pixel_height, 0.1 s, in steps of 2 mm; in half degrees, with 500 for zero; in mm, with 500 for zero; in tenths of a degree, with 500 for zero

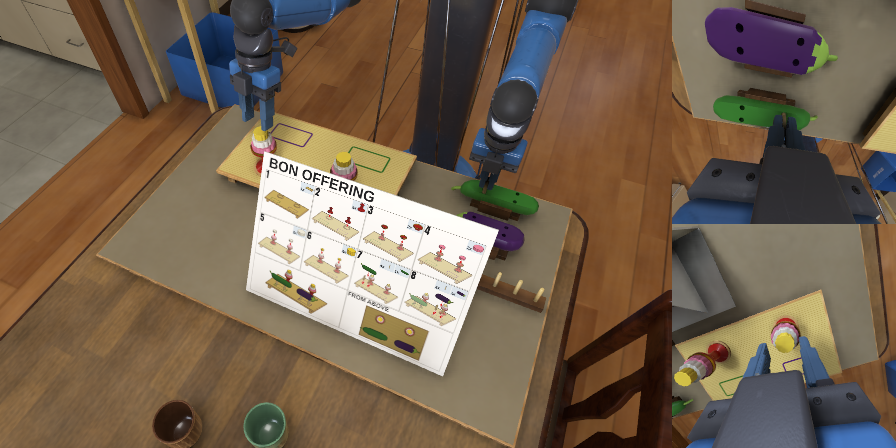R -189 674 790, -10 98 -15, -82 0 58, 43. L 301 774 688, 3 100 7, -90 0 43, 7. Base. Camera 1595, -3 80 60, 100 3 0

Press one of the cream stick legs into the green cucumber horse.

R257118460500500500500 L486182406500500500494 B500500500
